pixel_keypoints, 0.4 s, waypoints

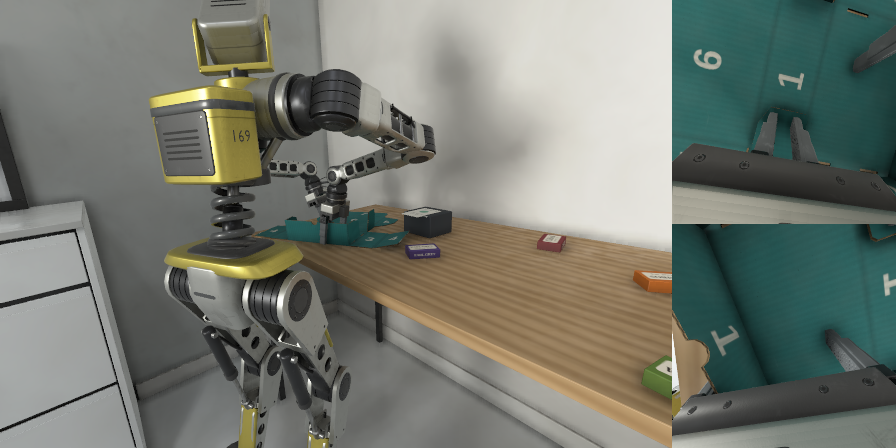R -10 39 1083, -9 94 33, 52 -24 82, 109. L -34 -15 1253, 36 93 8, -45 25 -86, 20. Base. Camera 326, -6 -97 -25

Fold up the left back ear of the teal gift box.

R500469505485528496507513505 L480448498487493495494488503 B500500500
